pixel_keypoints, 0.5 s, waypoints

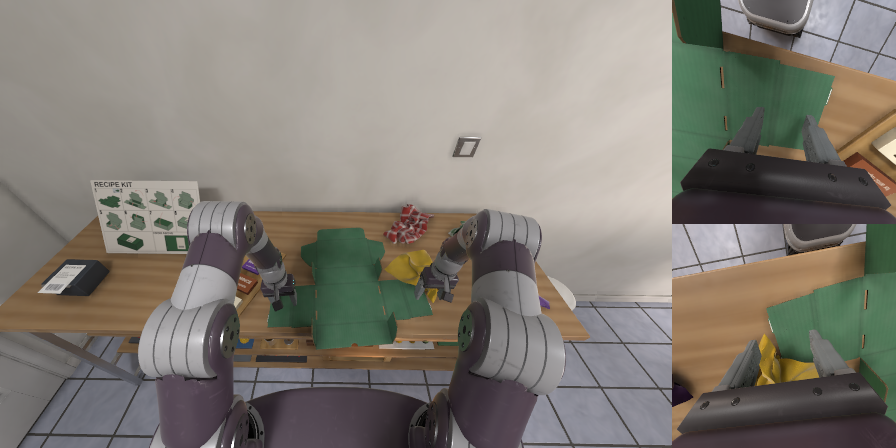R 312 236 818, -6 73 69, -100 -4 -4, 69. L -171 259 818, 6 72 69, -100 8 1, 54. Base. Camera 1652, 0 -72 -69

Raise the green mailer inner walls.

R607535561608570555581568556 L493573511491604510500603509 B500500500
